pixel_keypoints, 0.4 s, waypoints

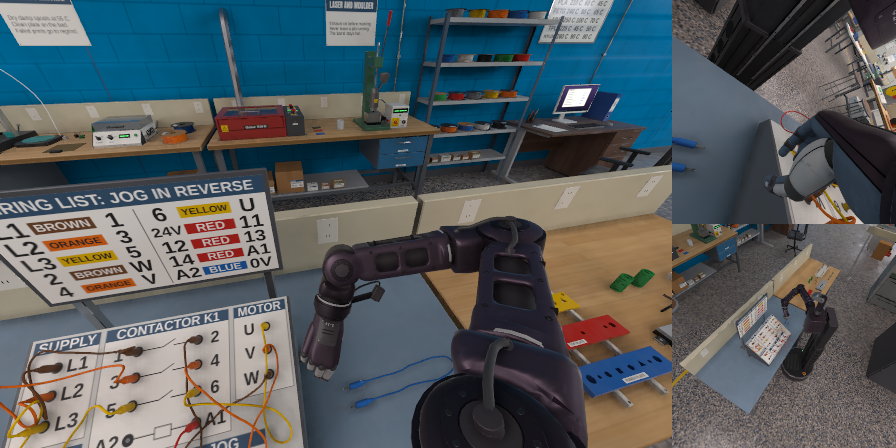R -21 263 473, -17 72 67, -15 66 -74, 15, tips 12 20 104, 13 58 105, 5 37 62, -9 33 56, -18 33 50. Base. Head -43 35. Camera 670, 0 -82 -58

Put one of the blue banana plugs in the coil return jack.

R548698762522734666527755680t500500500i500500500m500500501r500500500l500500500 E501500
